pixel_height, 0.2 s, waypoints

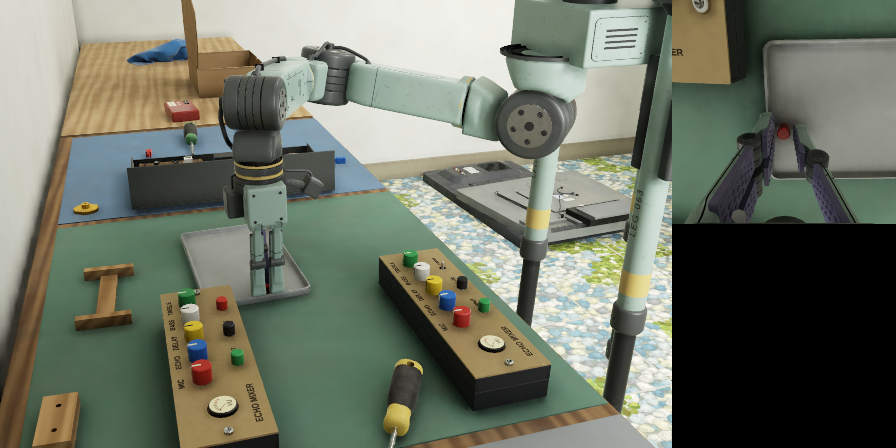R -102 456 862, 0 100 0, -31 0 95, 19. Base. Camera 487, 0 40 92, 100 1 0

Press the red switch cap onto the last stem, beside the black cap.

R263276031500500500481 B500500500
